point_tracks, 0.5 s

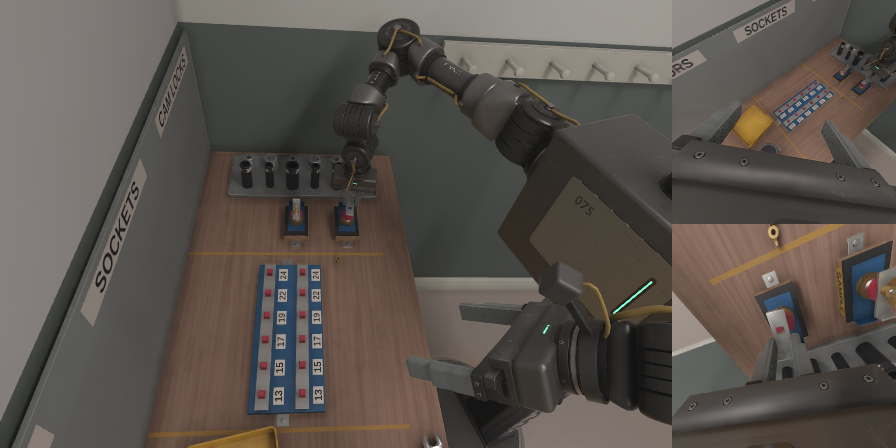R 41 -64 1136, -7 54 84, -99 -12 -1, 20. L 124 126 457, -71 6 70, 65 -32 68, 110. Base. Camera 935, 7 -65 -76
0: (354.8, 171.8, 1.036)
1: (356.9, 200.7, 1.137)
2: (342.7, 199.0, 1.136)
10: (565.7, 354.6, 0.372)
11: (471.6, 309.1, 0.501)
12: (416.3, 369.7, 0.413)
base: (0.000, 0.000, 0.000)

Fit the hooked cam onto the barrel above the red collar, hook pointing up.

0: (352.9, 171.6, 1.050)
1: (351.7, 198.8, 1.152)
2: (344.2, 198.6, 1.151)
10: (565.5, 355.6, 0.372)
11: (471.4, 309.8, 0.501)
12: (416.0, 370.7, 0.412)
